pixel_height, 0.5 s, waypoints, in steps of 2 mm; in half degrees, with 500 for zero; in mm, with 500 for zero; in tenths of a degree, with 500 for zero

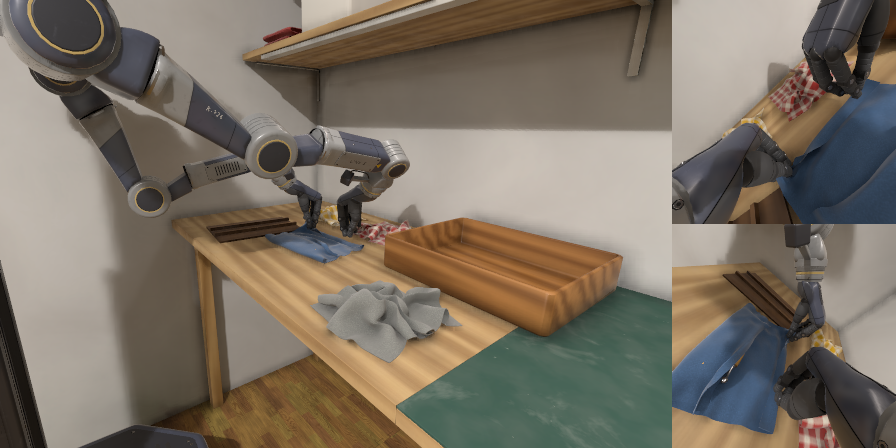R 34 271 905, -4 100 7, -60 -8 80, 0, tips 15 41 124, 21 51 126, 4 50 125, -13 51 122, -27 53 110. L -73 283 1024, 4 100 2, -88 5 -46, 0, tips 13 -44 125, 16 -56 127, 2 -47 126, -13 -47 122, -28 -48 110. Base. Camera 1070, 0 27 96, 100 -1 0

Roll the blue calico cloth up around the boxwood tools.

R350232399496512499534t500482501i500521500m500521501r500521500l499519500 L309223394500500501500t506467485i503520492m503508496r500499500l500500500 B500500500
